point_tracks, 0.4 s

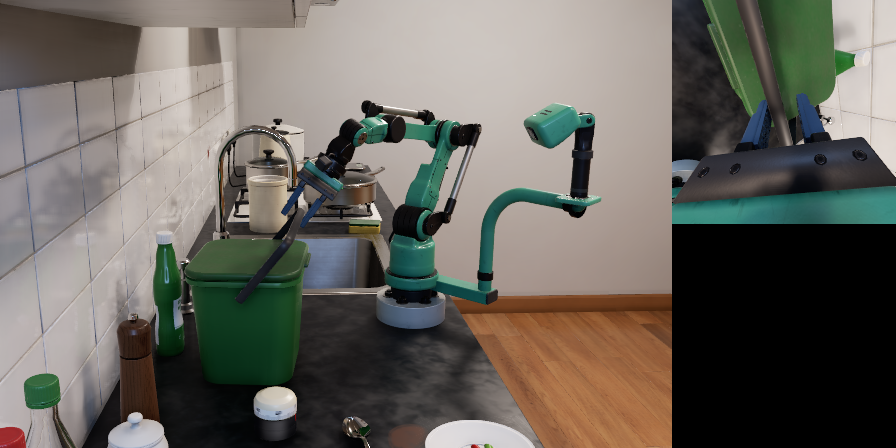R -72 -16 1243, -58 81 4, -82 -58 -6, 27. Camera 540, 0 -97 -24
0: (333.5, 159.1, 1.238)
1: (305.6, 221.7, 1.244)
2: (283.9, 206.5, 1.242)

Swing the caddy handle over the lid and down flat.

0: (292.6, 141.0, 1.253)
1: (281.2, 207.8, 1.247)
2: (257.0, 198.8, 1.252)
